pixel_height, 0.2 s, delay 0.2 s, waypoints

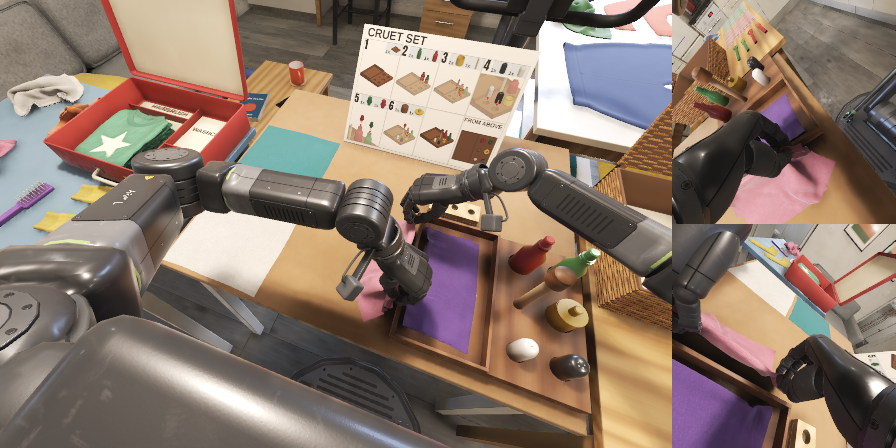R 167 532 360, -10 99 3, -92 -10 37, 0, tips 15 44 122, 20 57 125, 4 53 125, -12 50 121, -28 53 109. L 101 534 192, -13 99 5, -92 -14 37, 0, tips 16 -45 122, 21 -58 126, 4 -54 124, -13 -52 122, -28 -53 110. Base. Head 20 54. Camera 608, -1 84 55, 100 2 0

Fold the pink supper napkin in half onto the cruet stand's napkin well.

R415218076500500498500t501512495i500490496m500496498r500501501l500500500 L392293074499500500500t501489495i499512496m501501500r500499500l500499500 B500500501 E499500
